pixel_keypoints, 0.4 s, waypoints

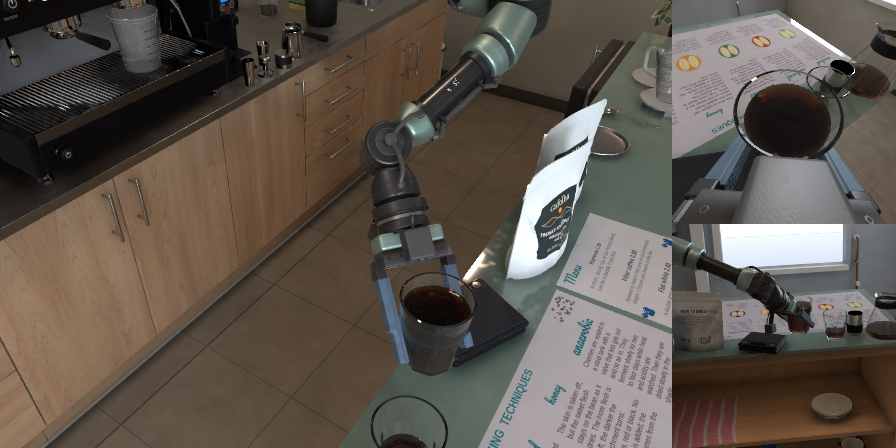R 114 142 676, 22 96 -17, -96 18 -23, 70. Camera 604, 1 -79 -62

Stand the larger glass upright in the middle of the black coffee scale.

R606483561661607563605631563
